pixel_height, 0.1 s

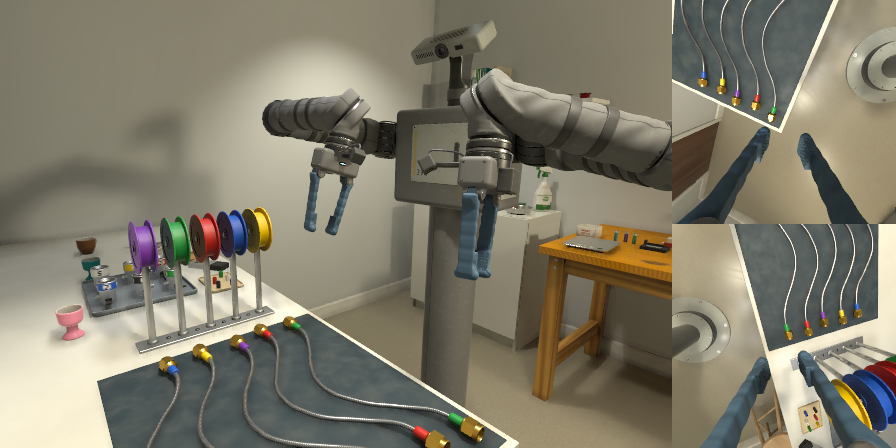R -32 178 805, -23 97 -13, -79 -26 -55, 40. L 210 187 549, -11 98 -19, 64 21 74, 40. Camera 407, 0 21 98, 100 0 0

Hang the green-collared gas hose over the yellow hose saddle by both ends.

R313256164512497512500 L468311161484500492500
